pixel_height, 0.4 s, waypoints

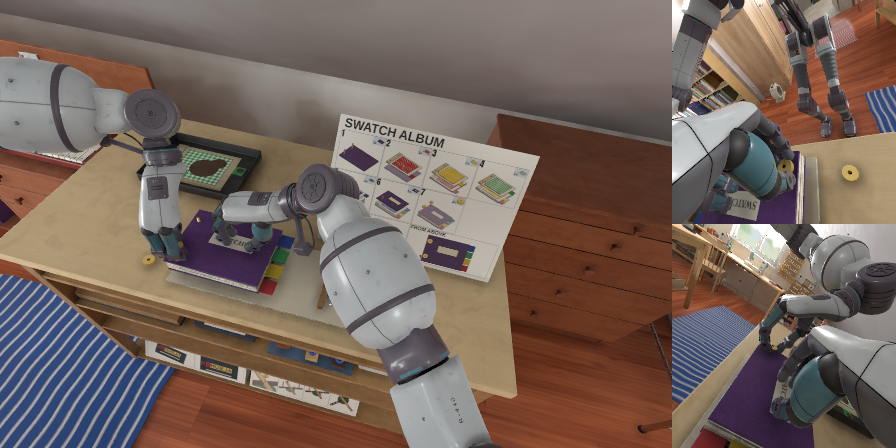R -160 573 416, -29 96 7, -93 -29 24, 26, tips 22 35 153, 30 81 154, 6 81 154. L -288 578 405, 2 100 0, -21 0 98, 15, tips 21 -39 153, 34 -74 154, 8 -75 154. Base. Camera 672, 6 77 64, 100 -7 0

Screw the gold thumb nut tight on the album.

R239241096500500501505t500495501i500501500m500501500 L175243094500481502502t500501500i500499500m500499500 B500500500
